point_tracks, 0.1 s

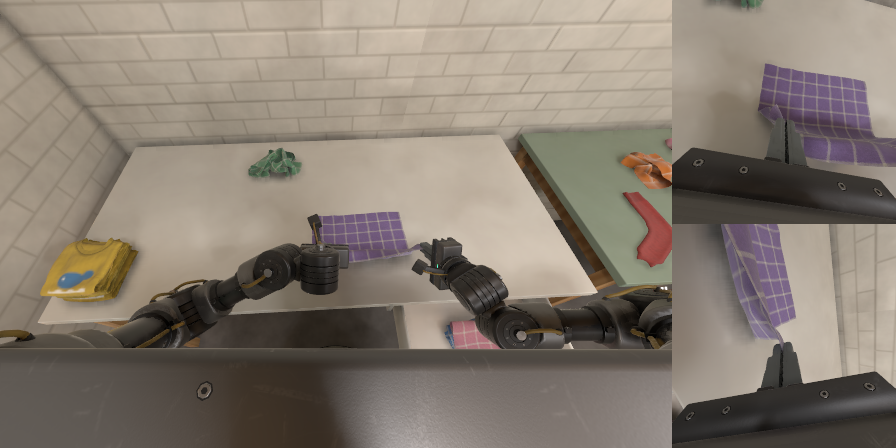R 239 64 670, -14 -29 95, -4 -95 -30, 2. L -24 62 669, 3 -11 99, 100 2 -3, 1. Base. Head 0 57. Camera 1527, 0 -54 -84
0: (450.0, 267.4, 0.557)
1: (424.0, 250.5, 0.673)
2: (424.5, 243.0, 0.667)
10: (322.7, 257.2, 0.550)
11: (330.1, 246.4, 0.669)
12: (322.1, 246.2, 0.670)
base: (0.000, 0.000, 0.000)
head: (0.002, 0.999)

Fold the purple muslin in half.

0: (450.2, 267.7, 0.556)
1: (424.1, 250.4, 0.672)
2: (424.6, 243.5, 0.666)
10: (322.7, 257.5, 0.549)
11: (329.8, 246.5, 0.668)
12: (322.3, 246.4, 0.669)
